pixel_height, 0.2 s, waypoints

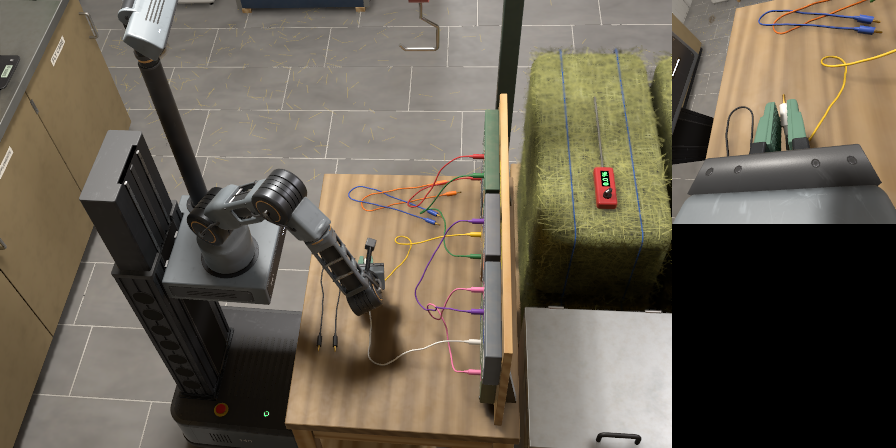R -97 1727 1180, 0 51 86, 100 1 -1, 12. Base. Camera 1812, -8 79 60, 99 10 0

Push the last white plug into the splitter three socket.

R369286119499540500488 B500500500
